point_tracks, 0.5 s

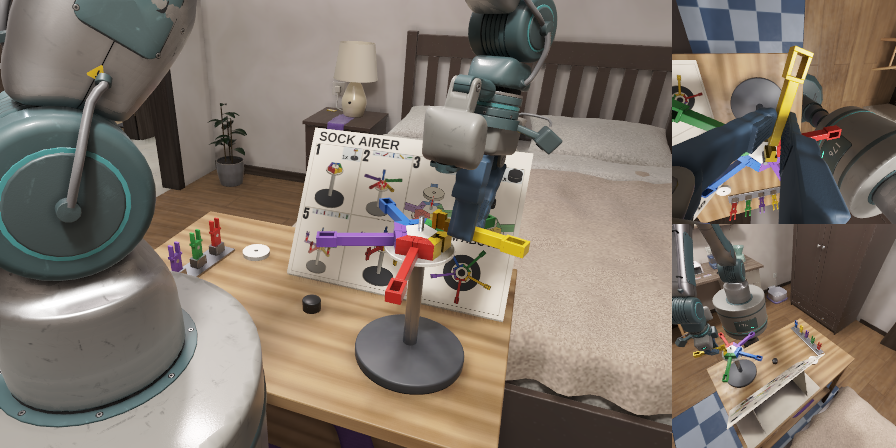R 165 7 651, -16 95 26, -61 11 -78, 11. Camera 543, 1 -90 -44
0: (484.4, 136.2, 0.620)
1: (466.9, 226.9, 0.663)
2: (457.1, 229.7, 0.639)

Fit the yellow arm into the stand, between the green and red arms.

0: (484.1, 139.4, 0.622)
1: (465.0, 230.1, 0.661)
2: (458.7, 232.0, 0.645)
